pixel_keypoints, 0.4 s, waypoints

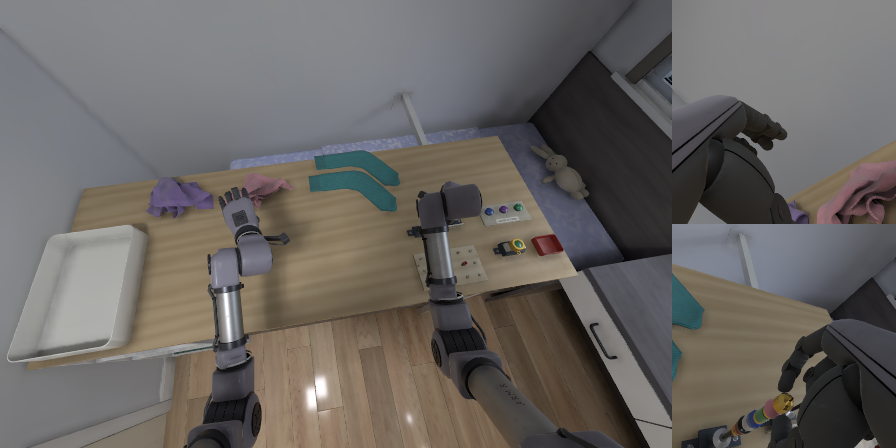R 317 -53 776, 0 44 90, 48 -79 38, 11, tips 14 28 108, 22 63 110, 5 44 64, -12 42 57, -27 39 52. L -262 -41 745, -30 -9 95, 31 93 18, 96, tips 15 12 123, 26 -105 124, 5 -106 125, -16 -106 122, -40 -102 103. Base. Camera 1673, 0 -43 -90

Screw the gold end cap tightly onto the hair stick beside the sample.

R616439500602476503598467499t501501500i500501500m500499510r500498508l500499506 L410480500
